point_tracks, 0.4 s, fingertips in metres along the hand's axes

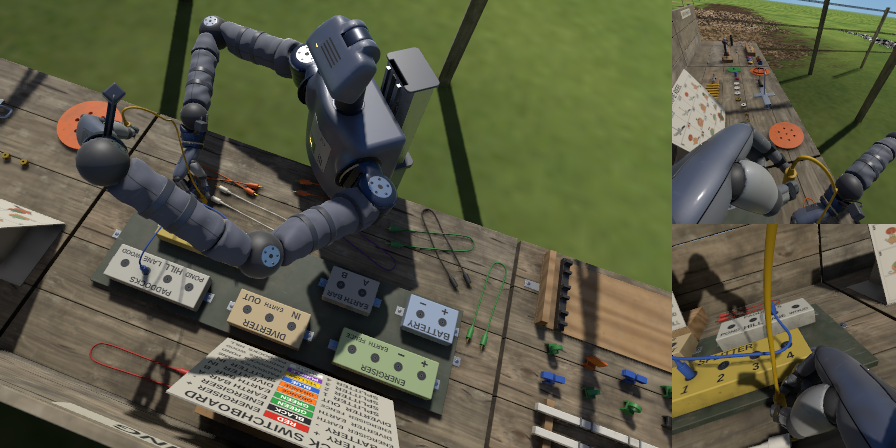R -376 -76 1139, 44 82 38, -76 56 -33, 1, tips 15 36 124, 16 59 125, 7 44 67, -10 40 59, -21 39 54. L -418 -191 806, 16 -25 96, 94 34 -7, 3, tips 16 -34 124, 16 -59 126, 7 -45 63, -10 -43 56, -22 -42 50. Base. Camera 1081, 9 -43 -90
0: (176.6, 158.6, 1.094)
1: (204.8, 193.9, 1.143)
2: (198.3, 197.9, 1.136)
3 thumb: (0.015, 0.036, 0.124)
4 index: (0.016, 0.059, 0.125)
5 middle: (0.007, 0.044, 0.067)
6 ring: (-0.010, 0.040, 0.059)
7 little: (-0.021, 0.039, 0.054)
10: (79.8, 128.8, 0.692)
11: (130.7, 129.2, 0.806)
12: (120.5, 125.6, 0.807)
13 thumb: (0.016, -0.034, 0.124)
14 index: (0.016, -0.059, 0.126)
15 middle: (0.007, -0.045, 0.063)
16 ring: (-0.010, -0.043, 0.056)
17 little: (-0.022, -0.042, 0.050)
base: (0.000, 0.000, 0.000)

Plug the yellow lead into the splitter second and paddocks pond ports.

0: (176.5, 157.8, 1.090)
1: (204.7, 193.2, 1.139)
2: (198.3, 197.1, 1.132)
3 thumb: (0.017, 0.059, 0.115)
4 index: (0.020, 0.037, 0.116)
5 middle: (0.007, 0.044, 0.064)
6 ring: (-0.010, 0.041, 0.057)
7 little: (-0.021, 0.041, 0.051)
10: (79.9, 129.2, 0.692)
11: (130.2, 129.4, 0.806)
12: (121.0, 126.1, 0.807)
13 thumb: (0.017, -0.046, 0.121)
14 index: (0.017, -0.048, 0.122)
16 ring: (-0.010, -0.042, 0.056)
17 little: (-0.021, -0.042, 0.051)
